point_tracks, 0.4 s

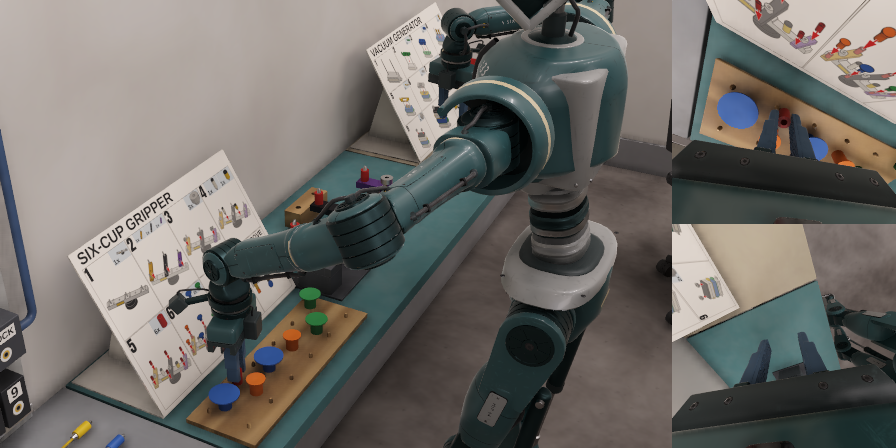R 263 -245 2112, 1 86 51, 79 30 -53, 39. L -164 240 1546, 1 87 49, 24 -48 84, 16. Base. Camera 1027, 0 -86 -50
0: (454.9, 63.2, 2.051)
1: (440.9, 110.7, 2.128)
2: (463.3, 117.0, 2.097)
10: (230.4, 308.4, 1.487)
11: (238.9, 361.9, 1.562)
12: (231.7, 375.4, 1.531)
base: (0.000, 0.000, 0.000)

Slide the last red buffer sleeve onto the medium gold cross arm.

0: (455.0, 63.2, 2.051)
1: (441.0, 110.7, 2.128)
2: (463.4, 117.0, 2.097)
10: (244.8, 265.5, 1.484)
11: (250.4, 323.8, 1.552)
12: (246.9, 330.9, 1.535)
